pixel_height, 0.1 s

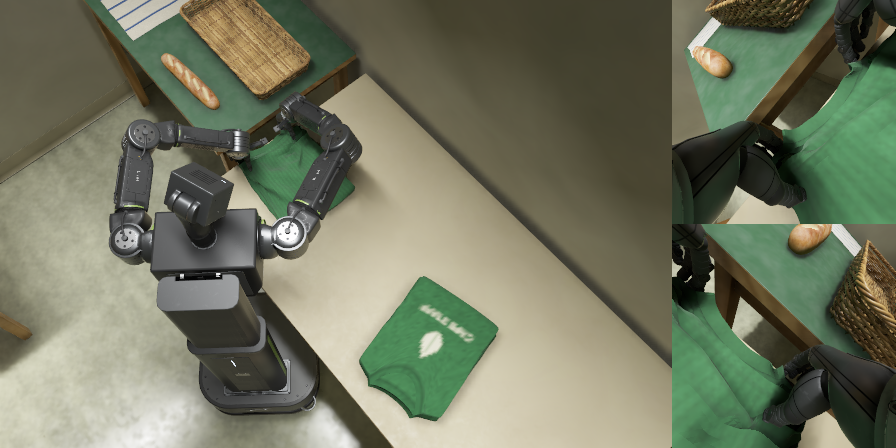R -235 2004 1206, 19 95 -24, -59 31 75, 48, tips 13 16 107, 18 72 107, 3 81 106, -11 80 102, -23 81 90. L -374 2003 1094, 15 95 -26, 47 -30 -83, 51, tips 13 -12 106, 17 -72 106, 3 -79 105, -10 -76 102, -23 -78 91. Base. Camera 2030, -4 92 40, 100 4 0

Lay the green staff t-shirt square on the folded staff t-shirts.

R289133027495500496497t500502498i500498500m500497500r500497500l500498501 L246163027494499496487t500491498i500507499m500506500r500505500l500505501 B500500500
